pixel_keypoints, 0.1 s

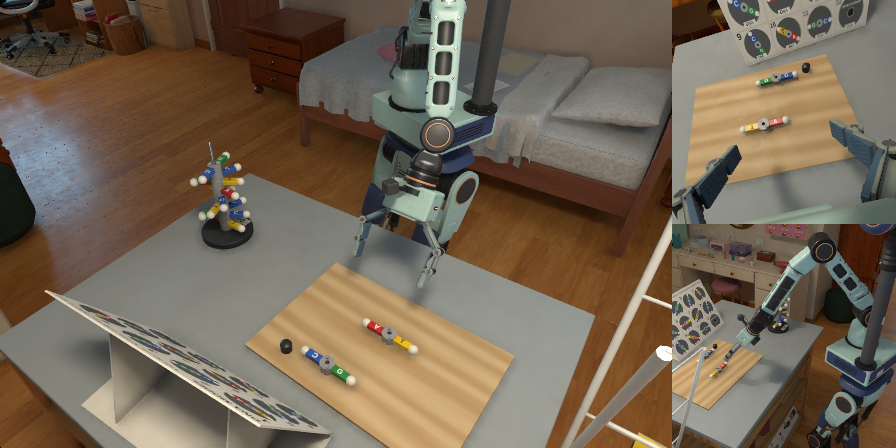R 102 94 969, -32 93 19, -80 -37 47, 138. Base. Camera 1641, -2 -78 -63

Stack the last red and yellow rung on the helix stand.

R579512489593623488525571490 B500500500
